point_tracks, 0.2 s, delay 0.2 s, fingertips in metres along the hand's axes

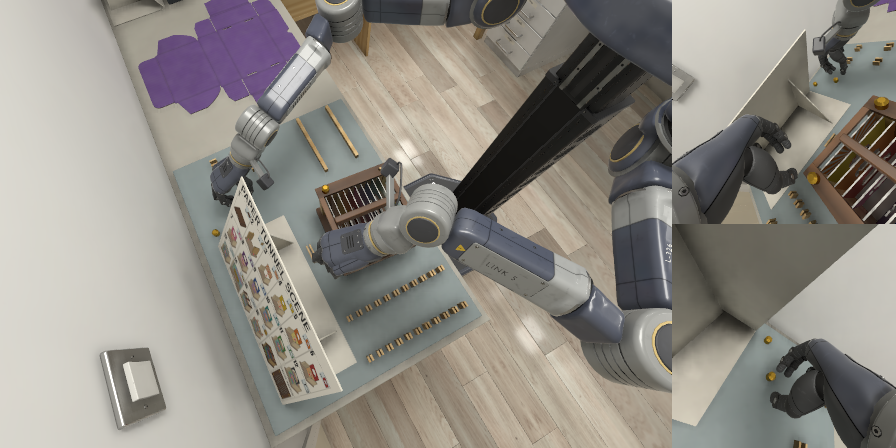R -251 -72 809, 3 32 95, -92 38 -10, 30, tips 15 24 125, 24 69 126, 6 69 125, -10 40 66, -21 39 59. L 10 61 616, -1 36 93, 99 -11 5, 30, tips 14 -24 125, 23 -69 125, 6 -69 125, -10 -40 66, -21 -40 59. Base. Camera 813, -1 -33 -94
0: (221.3, 173.6, 0.696)
1: (247.8, 191.8, 0.812)
2: (229.4, 199.1, 0.807)
3 thumb: (0.015, 0.024, 0.125)
4 index: (0.024, 0.069, 0.126)
5 middle: (0.006, 0.069, 0.125)
6 ring: (-0.010, 0.040, 0.066)
7 little: (-0.021, 0.039, 0.059)
10: (341.7, 234.0, 0.504)
11: (352.4, 252.2, 0.617)
12: (327.4, 255.2, 0.614)
13 thumb: (0.014, -0.024, 0.125)
14 index: (0.023, -0.069, 0.125)
15 middle: (0.006, -0.069, 0.125)
16 ring: (-0.010, -0.040, 0.066)
17 little: (-0.021, -0.040, 0.059)
base: (0.000, 0.000, 0.000)

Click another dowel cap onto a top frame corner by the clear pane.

0: (214.0, 179.2, 0.708)
1: (240.6, 196.6, 0.824)
2: (222.2, 203.3, 0.819)
3 thumb: (0.015, 0.024, 0.124)
4 index: (0.024, 0.070, 0.126)
7 little: (-0.022, 0.039, 0.060)
10: (342.1, 233.8, 0.504)
11: (352.6, 252.1, 0.617)
12: (327.8, 255.0, 0.614)
13 thumb: (0.015, -0.023, 0.125)
14 index: (0.023, -0.068, 0.125)
17 little: (-0.021, -0.040, 0.060)
